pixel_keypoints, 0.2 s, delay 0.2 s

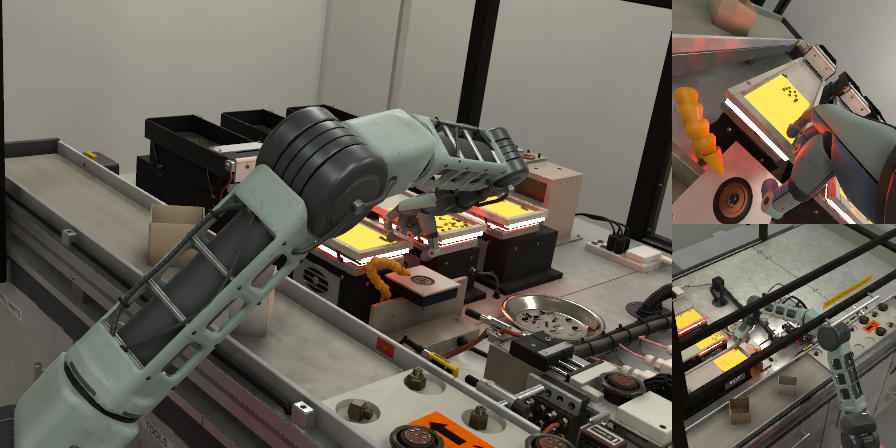R 114 41 1432, -17 90 39, -71 -39 58, 38, tips 13 5 95, 13 74 96, 5 37 62, -8 34 55, -18 32 50. Camera 644, 11 -93 -34

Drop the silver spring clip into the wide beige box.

R580431504581545503550522505t500500500i500499500m500500499r500500500l500500500
